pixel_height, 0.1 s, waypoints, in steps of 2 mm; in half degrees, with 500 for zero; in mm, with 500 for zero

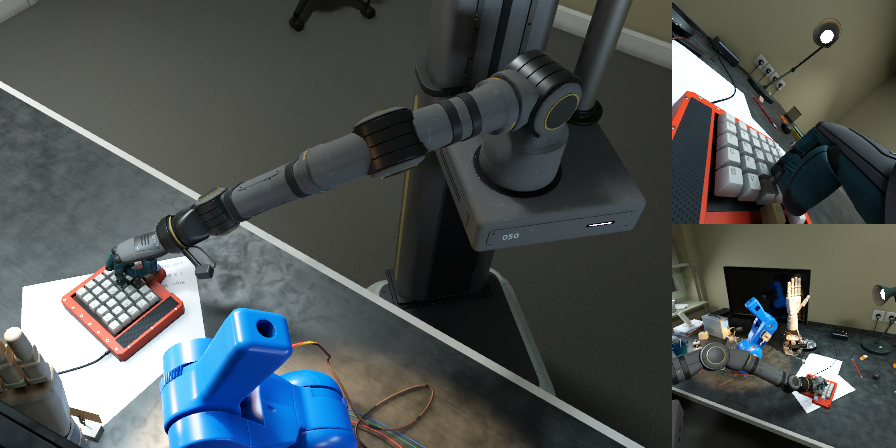R -358 974 692, -44 89 -10, -87 -45 -19, 0, tips 18 37 68, 14 41 105, 5 37 63. Camera 1753, 0 77 64, 100 0 0

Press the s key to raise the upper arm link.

R122280389499500500500t501501500i500498500m500500500
